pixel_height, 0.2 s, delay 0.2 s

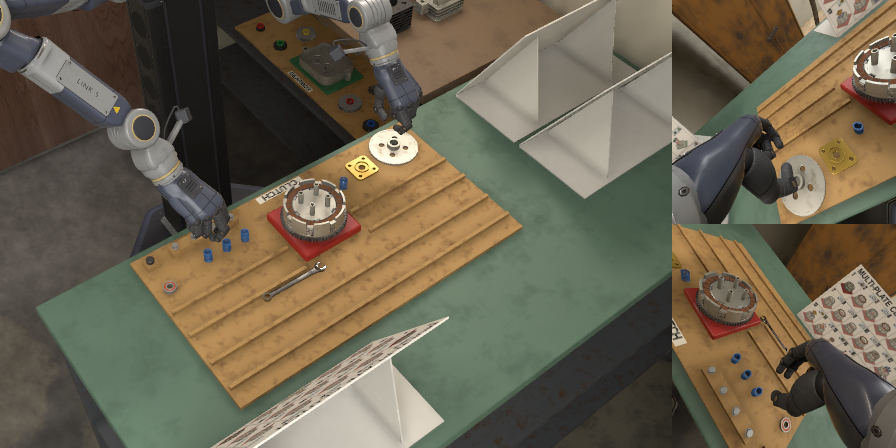R -196 1192 994, -1 100 2, 89 2 -45, 25, tips 15 27 125, 24 67 125, 6 67 125, -9 40 66, -21 39 59. L 154 1200 1284, -1 100 -1, -61 0 79, 12, tips 17 -28 106, 17 -67 107, 7 -43 75, -10 -40 66, -22 -39 60. Base. Camera 1303, 3 76 65, 100 -3 0

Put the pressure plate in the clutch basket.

R205227112500500500499t500500500i500500500m500500500r500499500l500500500 L396122080501500499501t500500500i500500500m500500500r500500500l500500500 B500500500
